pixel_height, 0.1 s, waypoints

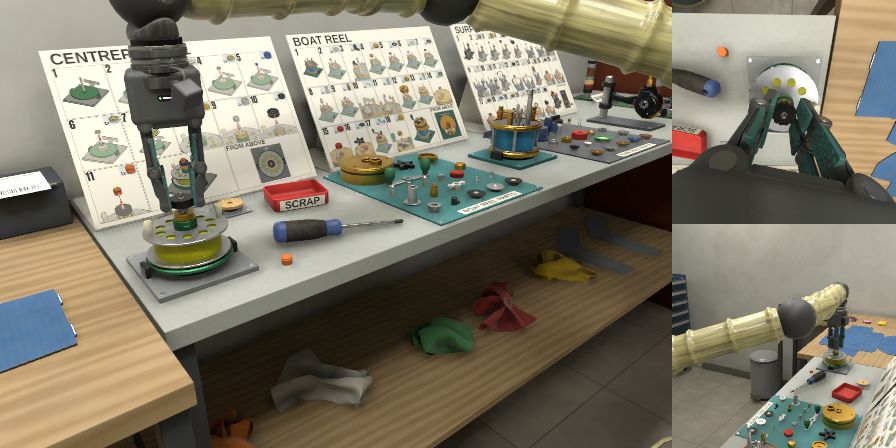R -202 204 600, 0 100 0, -94 0 -34, 27. Base. Camera 313, -1 39 92, 100 3 0

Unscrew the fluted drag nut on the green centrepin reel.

R179189110500451500474 B499500500
